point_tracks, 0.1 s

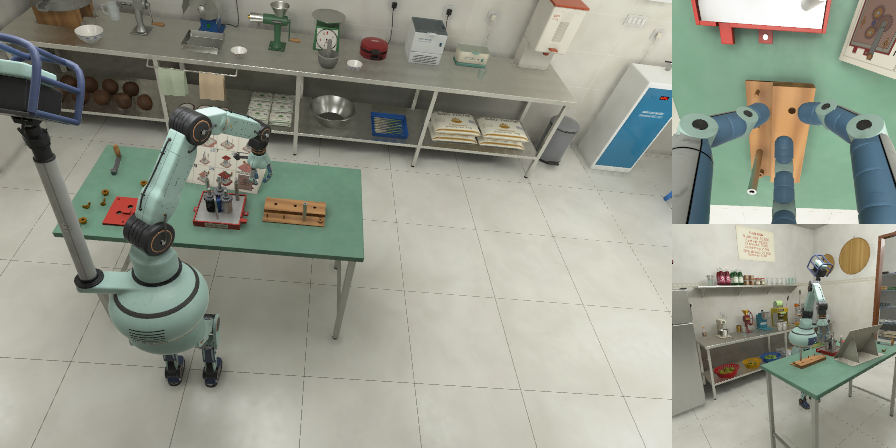R -331 -192 1846, -12 68 72, 46 -61 65, 29, tips 0 -23 147, 20 11 146, -19 11 147. Base. Camera 1437, 11 -68 -73
0: (257.9, 156.3, 1.759)
1: (254.8, 181.5, 1.830)
2: (261.3, 175.3, 1.862)
3: (0.000, -0.023, 0.147)
4: (0.020, 0.011, 0.146)
5: (-0.019, 0.011, 0.147)
base: (0.000, 0.000, 0.000)

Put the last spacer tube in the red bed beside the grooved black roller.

0: (271.0, 161.9, 1.762)
1: (268.3, 187.2, 1.832)
2: (273.5, 180.4, 1.865)
4: (0.019, 0.011, 0.146)
